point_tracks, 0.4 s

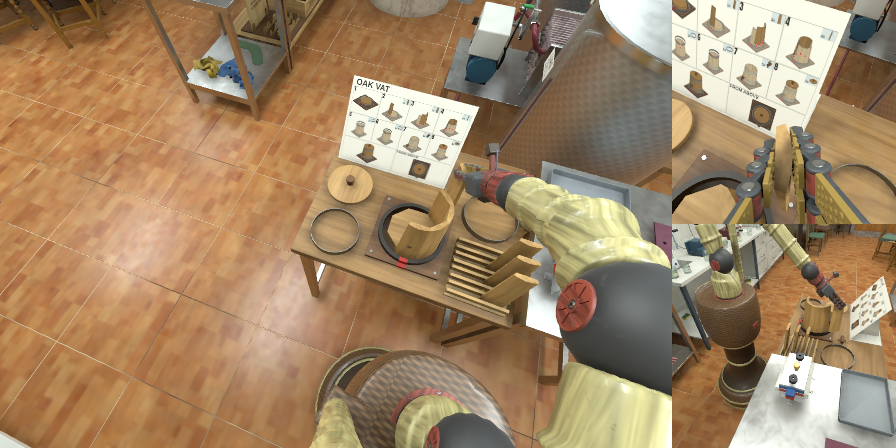R 365 -146 889, -1 -31 95, 99 -14 -3, 14. Base. Camera 1762, 0 -44 -90
0: (481.1, 179.3, 0.774)
1: (455.9, 173.0, 0.889)
2: (467.6, 171.3, 0.888)
base: (0.000, 0.000, 0.000)

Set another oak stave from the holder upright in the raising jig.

0: (478.0, 170.2, 0.786)
1: (447.6, 166.9, 0.897)
2: (453.6, 164.2, 0.899)
